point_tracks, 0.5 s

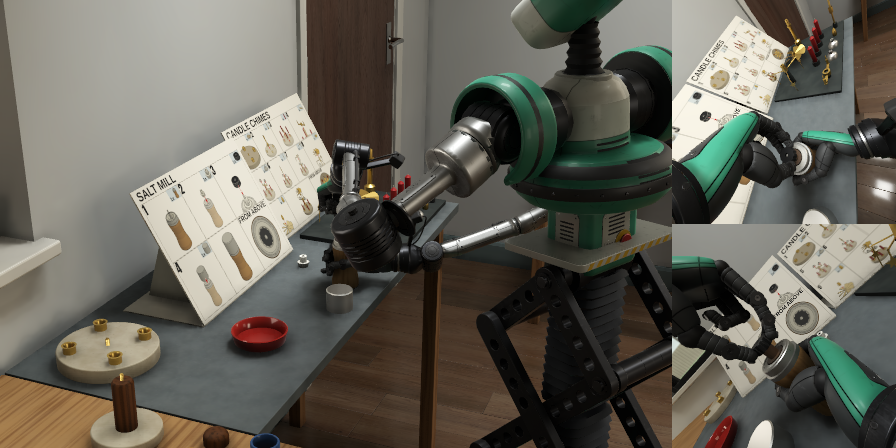R -12 83 2067, -81 31 -50, -59 -34 74, 0, tips 15 36 121, 22 58 123, 5 44 120, -12 51 119, -27 90 109. L 20 6 2059, 1 93 37, 25 35 -90, 17, tips 15 -28 124, 25 -60 125, 6 -60 125, -9 -40 60, -21 -40 54. Base. Camera 899, 0 -93 -37
0: (373.5, 243.8, 2.127)
1: (332.0, 263.6, 2.059)
2: (326.4, 260.1, 2.074)
3: (0.015, 0.036, 0.121)
4: (0.022, 0.058, 0.123)
5: (0.005, 0.044, 0.120)
6: (-0.012, 0.051, 0.119)
7: (-0.027, 0.090, 0.109)
10: (343.9, 172.5, 2.015)
11: (346.5, 229.1, 2.043)
12: (342.0, 222.9, 2.076)
13: (0.015, -0.028, 0.124)
14: (0.025, -0.060, 0.125)
15: (0.006, -0.060, 0.125)
16: (-0.009, -0.040, 0.060)
17: (-0.021, -0.040, 0.054)
base: (0.000, 0.000, 0.000)

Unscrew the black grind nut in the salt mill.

0: (373.4, 243.4, 2.128)
1: (331.9, 263.3, 2.061)
2: (326.4, 259.9, 2.075)
3: (0.019, 0.065, 0.108)
4: (0.021, 0.043, 0.118)
5: (0.005, 0.044, 0.119)
6: (-0.012, 0.050, 0.118)
7: (-0.026, 0.090, 0.109)
10: (342.8, 171.8, 2.014)
11: (348.3, 225.8, 2.055)
12: (338.3, 224.7, 2.062)
13: (0.019, -0.057, 0.113)
14: (0.021, -0.045, 0.119)
15: (0.005, -0.045, 0.118)
16: (-0.010, -0.042, 0.057)
17: (-0.021, -0.041, 0.052)
